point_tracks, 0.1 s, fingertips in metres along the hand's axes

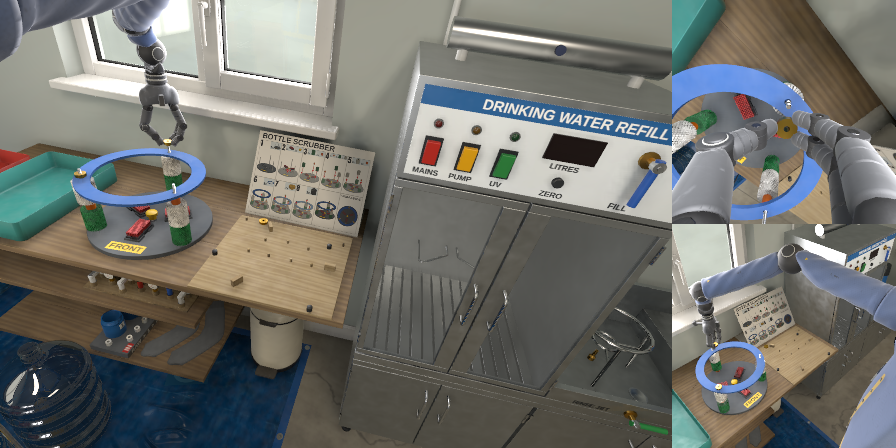R -557 -280 1188, -11 82 57, 86 -21 47, 17, tips 0 -20 176, 15 19 178, -15 21 178. Base. Camera 760, 11 -82 -57
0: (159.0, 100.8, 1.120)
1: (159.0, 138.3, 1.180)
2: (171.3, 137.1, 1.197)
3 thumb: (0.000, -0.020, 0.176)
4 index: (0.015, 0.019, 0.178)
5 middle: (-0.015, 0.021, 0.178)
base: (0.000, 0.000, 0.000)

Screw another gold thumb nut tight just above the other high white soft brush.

0: (158.9, 100.3, 1.124)
1: (161.3, 137.5, 1.186)
2: (168.7, 136.8, 1.197)
3 thumb: (0.000, -0.011, 0.173)
4 index: (0.015, 0.014, 0.175)
5 middle: (-0.015, 0.013, 0.175)
